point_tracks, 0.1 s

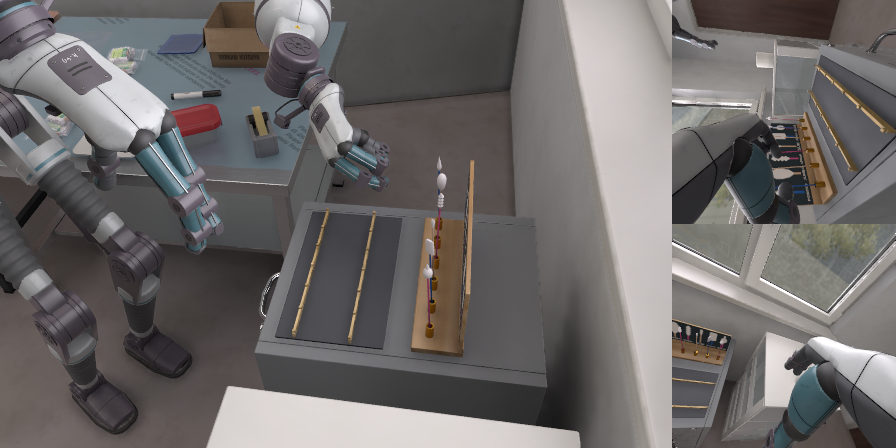R -181 -24 592, 7 72 69, 82 35 -44, 119, tips 21 -14 152, 30 130 154, 6 130 155. L 88 -83 993, 84 49 23, 9 -54 83, 27, tips 24 -25 133, 25 -91 135, 9 -54 93. Camera 1492, -7 -72 -69
0: (110.7, 92.3, 0.509)
1: (104.2, 175.9, 0.623)
2: (201.8, 223.5, 0.561)
3: (0.021, -0.014, 0.152)
4: (0.030, 0.130, 0.154)
5: (0.006, 0.130, 0.155)
10: (327.3, 134.1, 0.965)
11: (388.8, 165.8, 1.013)
12: (388.5, 179.3, 0.974)
13: (0.024, -0.025, 0.133)
14: (0.025, -0.091, 0.135)
15: (0.009, -0.054, 0.093)

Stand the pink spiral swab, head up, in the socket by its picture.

done
